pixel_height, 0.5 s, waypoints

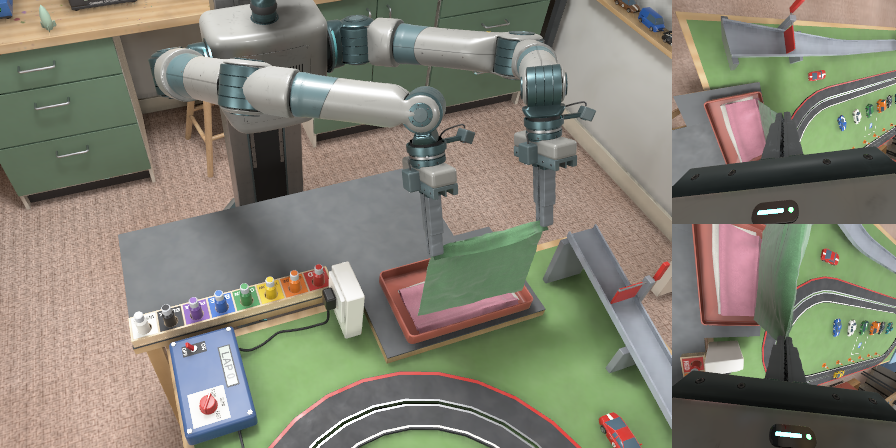R 195 849 699, 15 88 -45, 29 -47 -83, 2. L 419 851 776, 15 89 -44, 29 -46 -84, 2. Camera 1130, 1 75 66, 100 -1 0

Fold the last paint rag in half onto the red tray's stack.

R434256261500500500499 L541224259499500500499
